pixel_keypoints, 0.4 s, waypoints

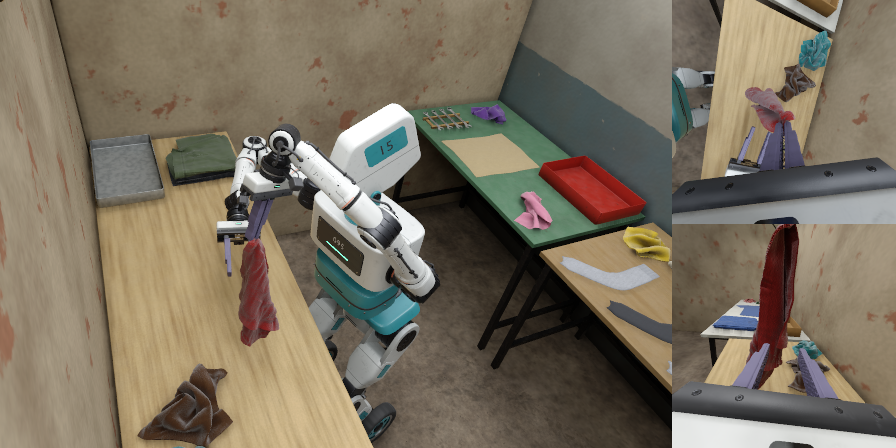R -271 133 1443, 16 78 -60, -98 4 -22, 53. L -205 24 1238, -35 82 45, -63 15 -76, 4. Base. Camera 2134, 11 -75 -66

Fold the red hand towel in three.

R406530484422581484392583483 L430452500413515502419512498 B500500500
